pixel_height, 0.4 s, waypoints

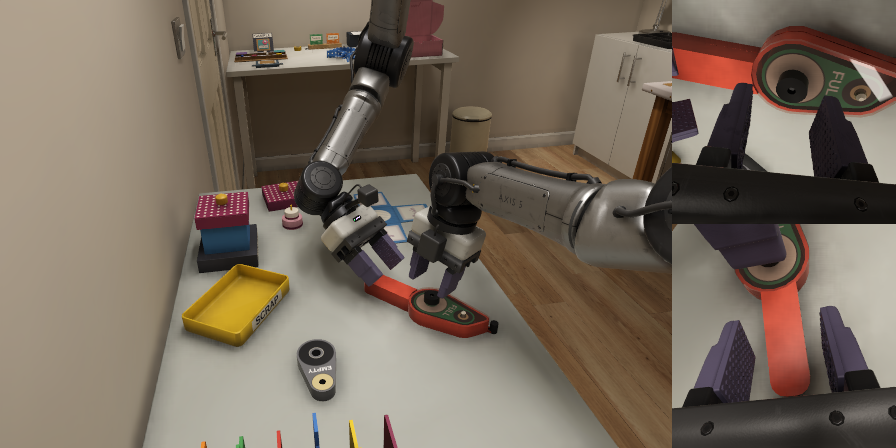R 62 462 675, 61 60 -52, -65 0 -76, 50. L 136 448 623, -17 98 6, 70 16 -69, 44. Base. Camera 519, -2 49 87, 100 3 0

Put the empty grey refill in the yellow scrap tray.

R359279074498529499524 L451255123526500569500 B500500500
